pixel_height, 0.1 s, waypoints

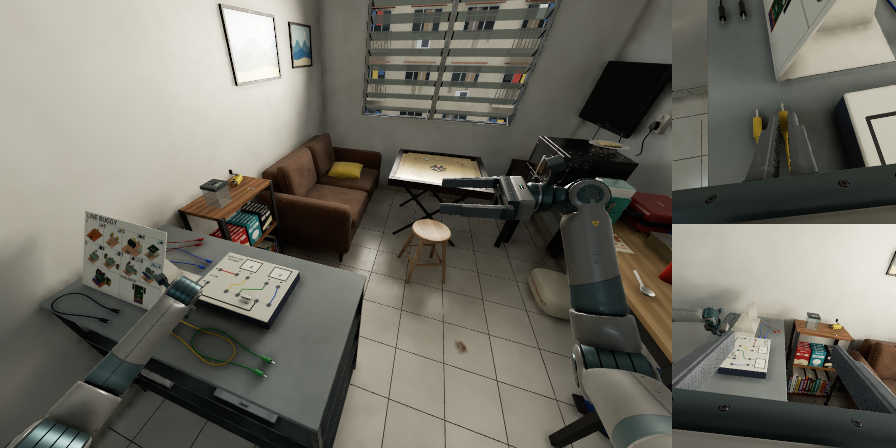R 279 295 536, -92 16 36, 37 -2 93, 128. L -550 736 477, -54 80 24, 37 -3 93, 11. Base. Camera 768, 0 59 81, 100 0 0

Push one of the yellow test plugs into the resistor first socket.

R446194473500500500500 L170308073519489475490
